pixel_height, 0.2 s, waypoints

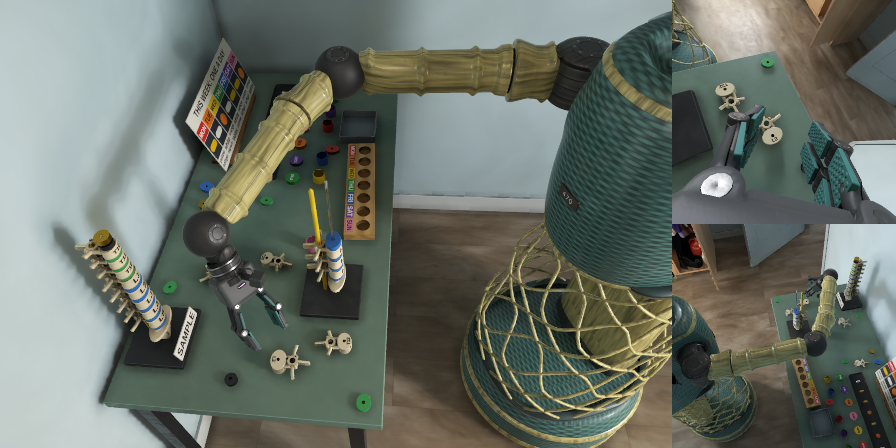R -207 915 490, 36 83 -43, -72 -5 -69, 58. Base. Camera 1063, -5 77 64, 100 7 0

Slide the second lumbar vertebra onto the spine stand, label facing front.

R268337121498483495500
